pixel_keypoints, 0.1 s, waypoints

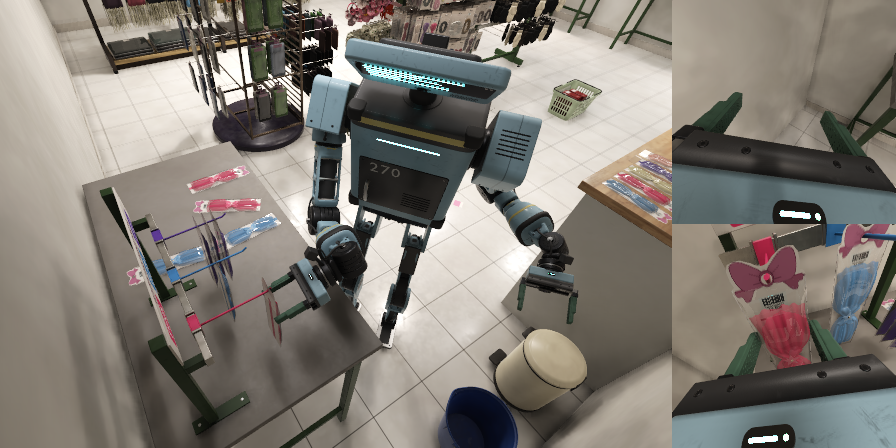R -145 189 830, -86 49 -15, -48 -67 57, 68. L 573 242 976, -37 83 -41, -90 -21 39, 110. Base. Camera 996, 5 -67 -74

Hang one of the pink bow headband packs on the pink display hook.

R474587495437647497424605493 L711572499680619499733641499 B500500500
